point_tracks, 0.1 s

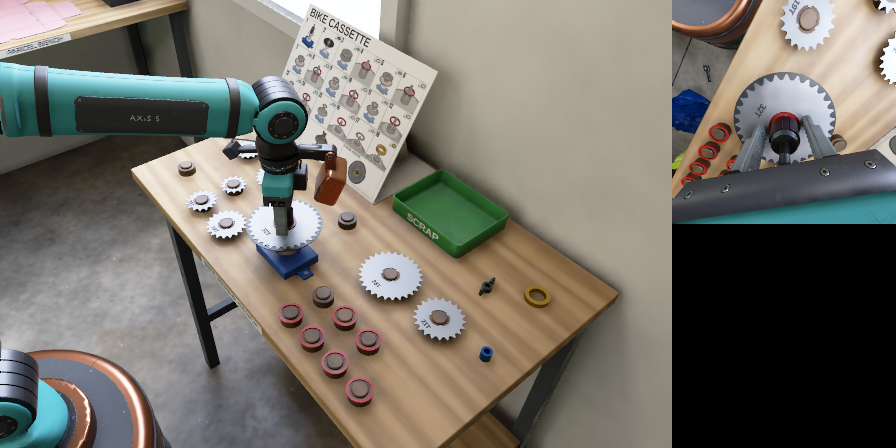R -95 -12 1012, -1 73 68, 5 -68 73, 52. Base. Camera 789, 0 -73 -69
0: (278.8, 163.5, 0.930)
1: (280.3, 230.1, 0.986)
2: (285.0, 203.5, 1.038)
base: (0.000, 0.000, 0.000)

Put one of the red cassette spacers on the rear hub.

0: (278.7, 163.4, 0.930)
1: (280.1, 230.8, 0.984)
2: (285.1, 202.8, 1.039)
